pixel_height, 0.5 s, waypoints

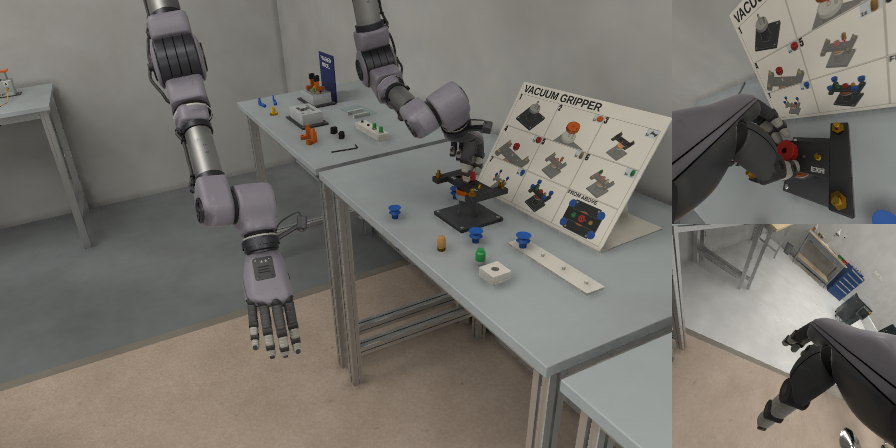R -140 596 781, 0 100 0, 23 0 -97, 96, tips 15 -12 123, 26 105 124, 5 106 125, -16 106 122, -40 102 103. L 276 522 1227, 0 100 0, -51 0 -86, 36, tips 15 -21 124, 23 -72 125, 5 -72 126, -11 -40 66, -27 -38 59. Base. Camera 640, -4 46 89, 100 8 0

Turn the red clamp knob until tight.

R284326043500500500500t500500500 L469172119501508500491t500495500i500505500m500505500r500500500l500500499 B500500500
